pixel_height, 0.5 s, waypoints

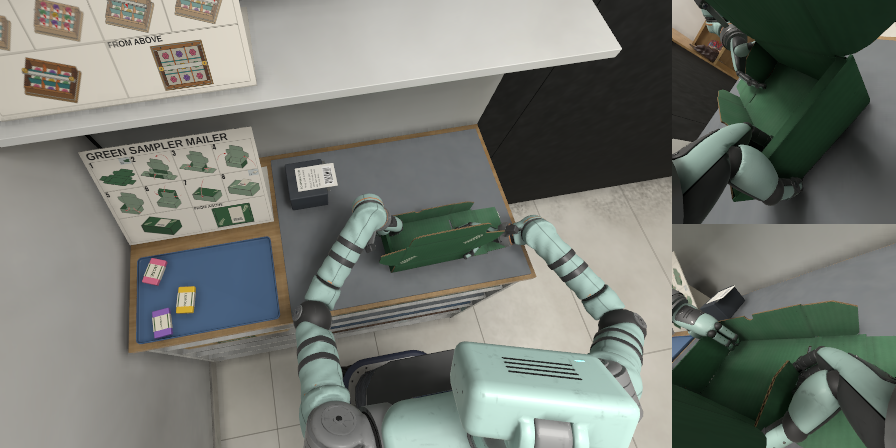R 341 1025 356, -78 39 -49, -33 42 85, 51, tips 16 -8 103, 13 76 106, 5 37 63. L 140 1036 394, -20 98 6, -96 -18 -21, 13, tips 12 -25 104, 17 -50 104, 3 -51 105. Base. Camera 1060, 0 93 38, 100 0 0

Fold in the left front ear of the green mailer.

R465240056497500497502t502502501i492505498m500500499 L383233015500500501502t501499500i500496501m500498500
